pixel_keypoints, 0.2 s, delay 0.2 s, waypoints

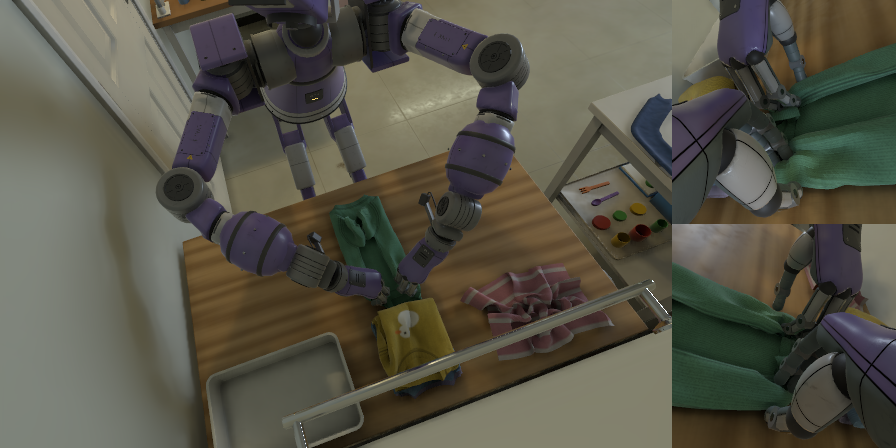R 72 162 886, 12 49 86, 99 -4 -12, 23, tips 15 29 124, 21 67 125, 4 67 125, -13 65 121. L 181 128 891, 11 49 86, 73 -63 26, 23, tips 15 -29 123, 21 -68 125, 4 -68 124, -13 -66 122. Base. Camera 872, -11 -49 -86

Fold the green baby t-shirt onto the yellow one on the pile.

R526572504518600504539600503t500501500i500499500m500501501r501499500 L577547504576573500570582507t503477492i500515496m500508498r500502500 B500500500
